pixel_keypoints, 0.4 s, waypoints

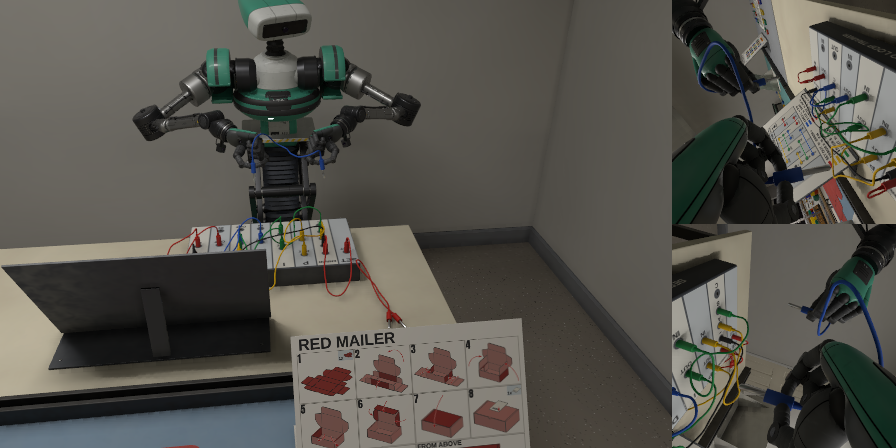R -237 -163 1696, 20 81 -56, 98 -12 19, 2, tips 18 34 106, 18 56 108, 6 45 63, -10 43 56, -22 42 51. L -43 -174 1715, 4 81 -58, 100 -2 5, 3, tips 16 -33 107, 18 -57 108, 6 -45 63, -10 -43 56, -22 -42 51. Base. Camera 924, 0 -88 -48

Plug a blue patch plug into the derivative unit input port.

R419410503424465520429463520t501511494i503488493m500500500r500499500l501499501 L479429525484475527480475526t501494497i501505497m500500500r500500500l500500500 B500500500
